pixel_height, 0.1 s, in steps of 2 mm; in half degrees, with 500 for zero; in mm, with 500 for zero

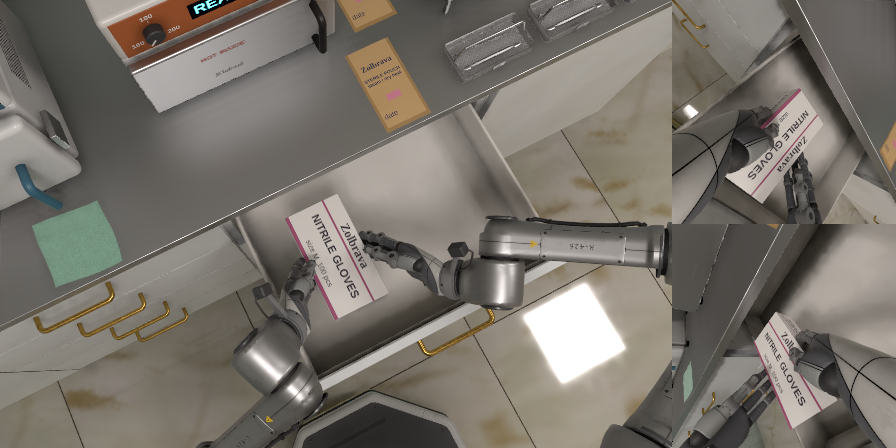R 43 1015 137, -94 15 -31, -11 71 70, 40, tips 30 104 101, 29 154 105, 5 167 109, -19 156 106. L 8 1001 153, 80 24 54, 43 -86 -25, 41, tips 30 -104 101, 29 -156 103, 5 -167 108, -19 -157 105. Camera 1884, 0 97 22, 100 0 0

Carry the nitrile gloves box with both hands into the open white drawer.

R352269415499498503485t500499501i500498503m500486514r501497504 L339255422502501496485t500500500i500501501m501514514r501505506
